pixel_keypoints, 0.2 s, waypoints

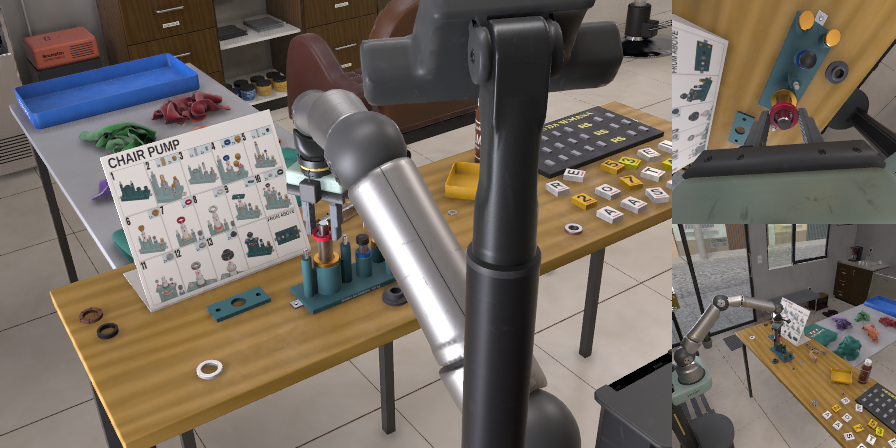R -22 10 1413, 6 86 50, 88 19 -43, 41. Base. Camera 861, -6 -86 -51

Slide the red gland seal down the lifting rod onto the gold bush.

R484448515475530514502540515 B500500500
